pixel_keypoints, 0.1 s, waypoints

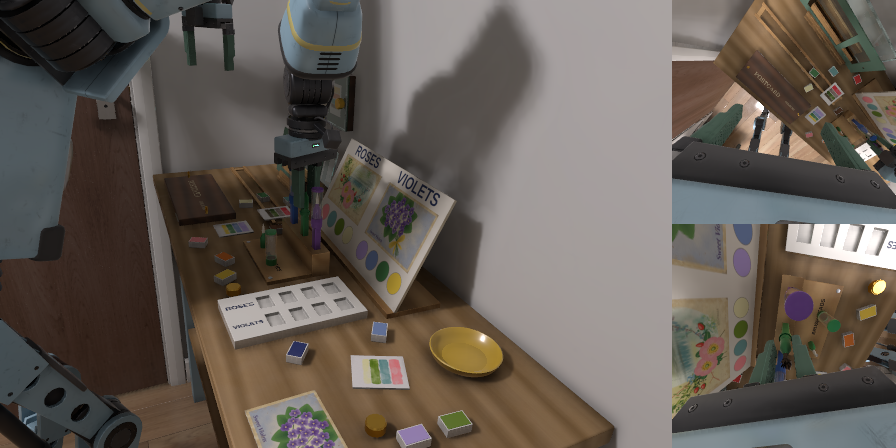R -56 -47 899, -4 91 41, -70 27 -66, 23. L -282 -362 1083, -4 91 41, 82 26 -50, 110. Base. Camera 443, 4 -91 -41

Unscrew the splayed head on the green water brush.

R470366499473460490465463508 L370170500 B500500500
